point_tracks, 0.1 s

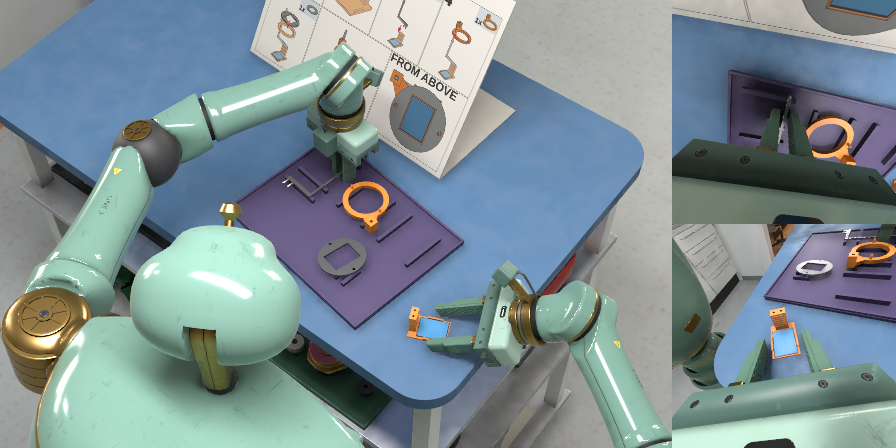R 147 144 1563, -82 12 56, 27 -78 56, 48. L 13 -84 1731, 3 60 80, 67 58 -46, 13. Base. Camera 1363, -3 -59 -80
0: (518.9, 320.1, 1.496)
1: (435.3, 346.7, 1.544)
2: (445.9, 306.2, 1.582)
10: (340.8, 116.3, 1.635)
11: (350.5, 174.6, 1.723)
12: (336.0, 162.7, 1.738)
base: (0.000, 0.000, 0.000)

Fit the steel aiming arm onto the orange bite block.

0: (519.3, 320.4, 1.495)
1: (437.4, 340.2, 1.550)
2: (444.6, 312.8, 1.576)
10: (341.0, 116.4, 1.635)
11: (347.8, 172.4, 1.727)
12: (339.0, 165.1, 1.736)
